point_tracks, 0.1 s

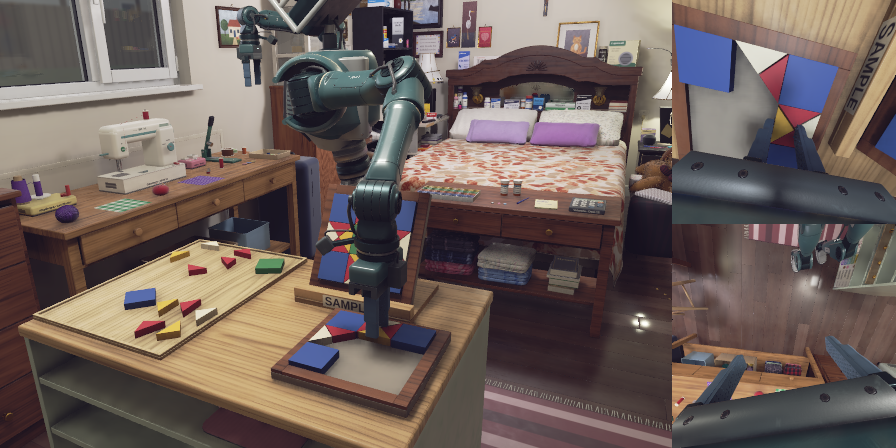R -282 -483 1782, 3 95 31, -13 31 -94, 110. L 67 163 852, 3 95 31, 46 -29 84, 29. Base. Camera 461, -3 -95 -31
0: (249.4, 43.8, 1.745)
1: (257.3, 80.0, 1.844)
2: (246.8, 82.1, 1.721)
10: (376.0, 254.7, 0.815)
11: (382.1, 316.6, 0.873)
12: (370.1, 330.3, 0.832)
base: (0.000, 0.000, 0.000)

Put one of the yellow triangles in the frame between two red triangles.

0: (249.3, 43.7, 1.745)
1: (257.2, 80.0, 1.844)
2: (246.7, 82.0, 1.721)
10: (375.9, 254.7, 0.815)
11: (383.4, 314.9, 0.878)
12: (368.4, 332.1, 0.826)
